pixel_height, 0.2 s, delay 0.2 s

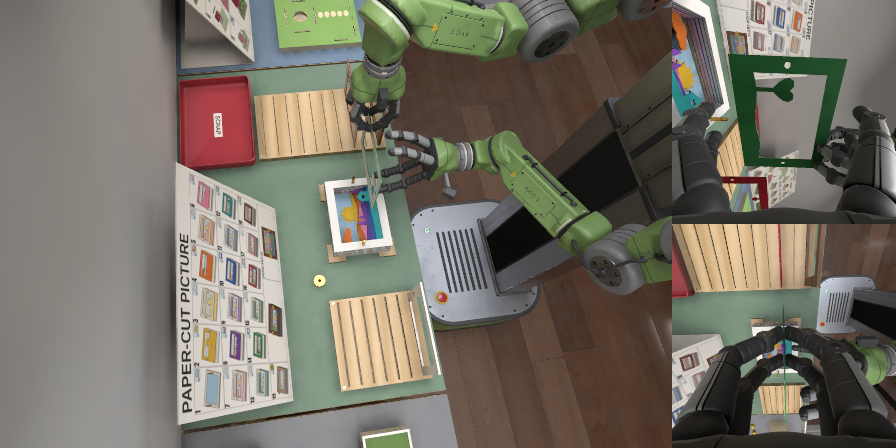R 101 711 483, 0 100 0, 99 0 13, 0, tips 19 -5 145, 18 6 146, -18 6 145, -18 -5 145. L 135 776 417, -99 0 -14, 0 -100 0, 126, tips 18 83 142, 18 -83 141, -18 -83 141, -18 83 141. Base. Camera 941, 4 94 34, 100 -5 0

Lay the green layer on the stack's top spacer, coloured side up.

R369117229t500529480i500458467m500461470r500539471 L371165166498502501500t500495503i500505503m500506503r500495503 B500500500
